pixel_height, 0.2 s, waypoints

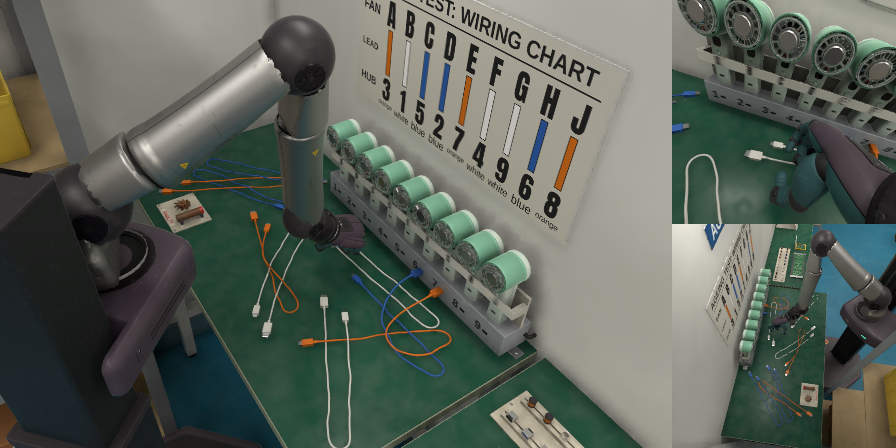R 12 854 915, -17 93 33, 89 0 45, 17, tips 17 25 107, 17 69 108, 6 44 74, -10 40 66, -22 39 60. Base. Camera 901, 1 66 75, 100 -1 0

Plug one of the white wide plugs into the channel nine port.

R333241033498479498501i500500500m500500500r500500500l500500500 B500500500
